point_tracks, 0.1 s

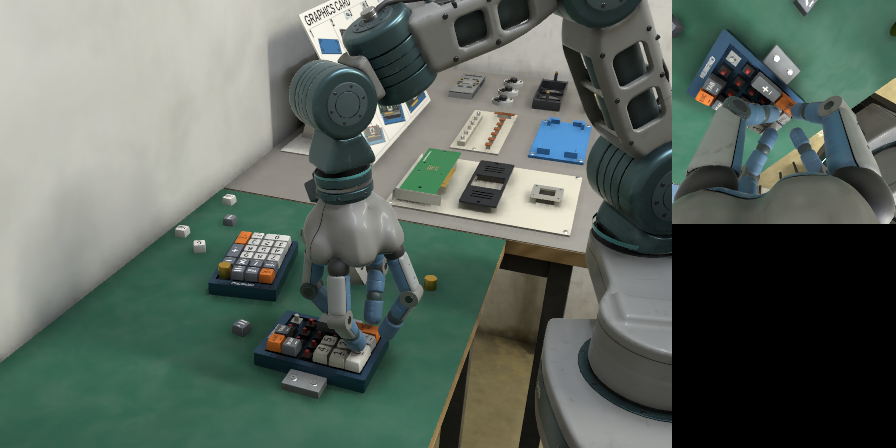R 32 112 825, 14 91 40, 92 3 -39, 28, tips 0 -21 155, 25 0 157, 0 25 157, -26 0 157. Base. Camera 530, 1 -89 -46
0: (349.8, 226.5, 0.777)
1: (344.0, 320.7, 0.835)
2: (383.4, 324.4, 0.816)
3: (0.000, -0.021, 0.155)
4: (0.025, 0.000, 0.157)
5: (0.000, 0.025, 0.157)
6: (-0.026, 0.000, 0.157)
base: (0.000, 0.000, 0.000)

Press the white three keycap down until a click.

0: (344.9, 207.3, 0.794)
1: (345.5, 300.5, 0.850)
2: (372.2, 304.7, 0.833)
3: (0.000, -0.018, 0.154)
4: (0.013, 0.000, 0.152)
5: (0.000, 0.013, 0.152)
6: (-0.015, 0.000, 0.152)
